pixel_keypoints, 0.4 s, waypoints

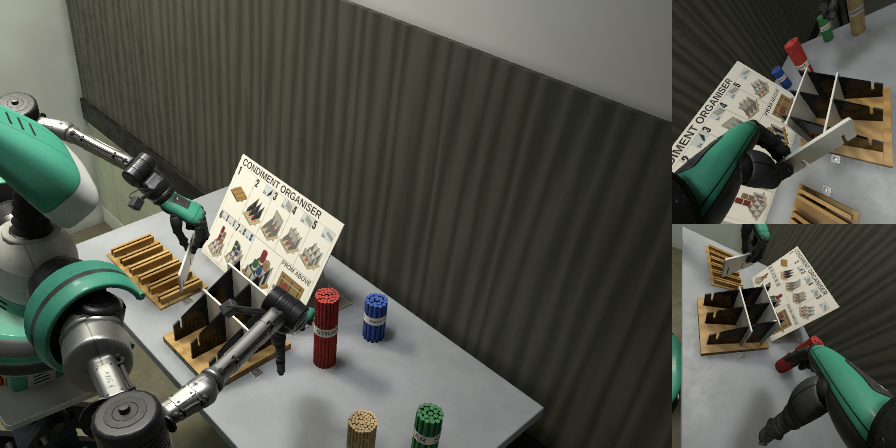R -100 242 1389, -3 82 57, 7 -57 82, 96, tips 15 -12 123, 21 106 124, 4 106 125, -13 107 122, -28 104 102. L -349 54 1693, -3 83 55, -100 -6 3, 0, tips 15 -40 125, 23 -55 126, 6 -55 125, -9 -40 59, -20 -38 54. Base. Camera 1194, 4 -82 -56

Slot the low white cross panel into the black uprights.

R448613500445714500452651500t500500500r500500500 L360493449359559449371556455t503476490i498513495m500511494r500500499l500499500 B500500500
